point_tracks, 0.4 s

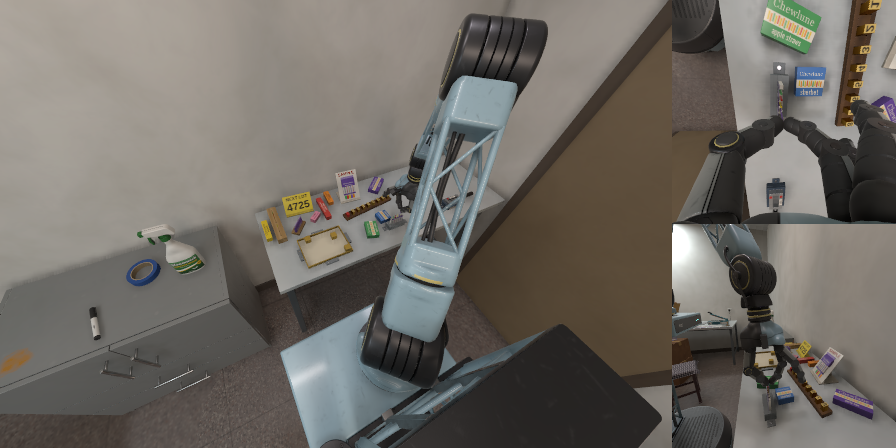R 296 -77 1056, -4 57 82, -41 -76 50, 0, tips 0 -12 175, 30 96 176, 0 9 178, -30 94 176. Camera 888, 0 -64 -77
0: (409.1, 187.4, 0.958)
1: (402.2, 207.6, 1.051)
2: (399.8, 204.3, 1.061)
3: (0.000, -0.012, 0.175)
4: (0.030, 0.096, 0.176)
5: (0.000, 0.009, 0.178)
6: (-0.030, 0.094, 0.176)

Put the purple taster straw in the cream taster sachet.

0: (407.5, 192.8, 0.980)
1: (400.9, 212.0, 1.073)
2: (398.5, 208.8, 1.083)
3: (0.000, -0.005, 0.173)
5: (0.000, -0.001, 0.173)
